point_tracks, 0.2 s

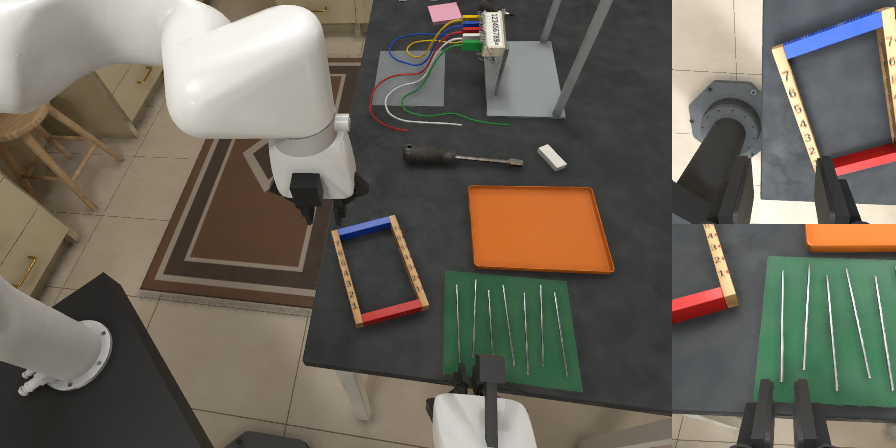R 172 206 521, 16 -33 93, 99 4 -16, 11. L -18 -23 587, 11 54 83, 99 2 -15, 36. Camera 1442, -12 -54 -84
0: (486.4, 467.4, 0.410)
1: (456.9, 383.0, 0.524)
2: (482.1, 385.4, 0.519)
10: (308.4, 149.5, 0.487)
11: (341.4, 207.5, 0.583)
12: (303.5, 206.7, 0.591)

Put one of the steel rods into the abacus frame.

0: (485.9, 467.4, 0.410)
1: (456.7, 382.9, 0.524)
2: (481.8, 385.3, 0.519)
10: (318.2, 149.1, 0.507)
11: (346.9, 197.3, 0.611)
12: (312.8, 211.5, 0.604)
